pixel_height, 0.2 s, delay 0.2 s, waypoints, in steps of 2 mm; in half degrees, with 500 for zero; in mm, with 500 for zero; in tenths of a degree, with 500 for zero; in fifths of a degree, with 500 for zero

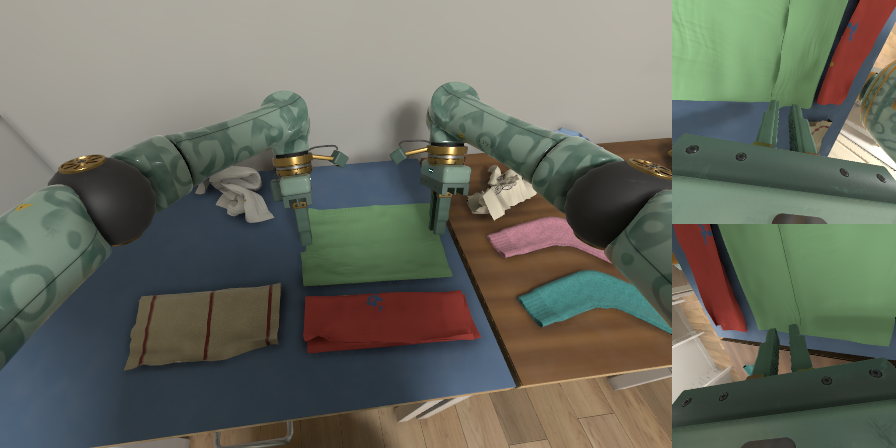R 195 469 361, -1 83 -56, -8 56 83, 14. L -56 469 335, 13 82 -55, 8 -57 -82, 14. Base. Head 0 52. Camera 1292, 0 79 62, 100 0 0

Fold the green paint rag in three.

R435210419517500502500 L304220420517500502500 B500500501 E500504
